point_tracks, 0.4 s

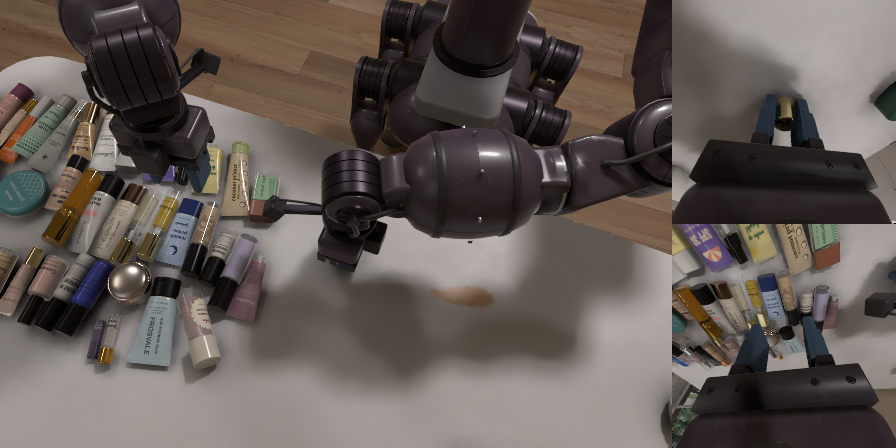R -196 -67 642, -2 48 87, 97 21 -10, 44. L 16 42 740, -2 48 88, 36 -81 45, 21. Camera 1423, 2 -48 -88
0: (150.8, 103.9, 0.537)
1: (155.4, 164.6, 0.645)
2: (203.5, 174.8, 0.639)
10: (349.2, 210.0, 0.635)
11: (350.8, 239.9, 0.749)
12: (340.7, 263.9, 0.731)

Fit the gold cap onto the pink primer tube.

0: (152.4, 106.6, 0.537)
1: (156.8, 167.0, 0.645)
2: (204.8, 177.1, 0.639)
10: (370.0, 188.9, 0.568)
11: (368.2, 226.4, 0.681)
12: (358.9, 249.4, 0.665)
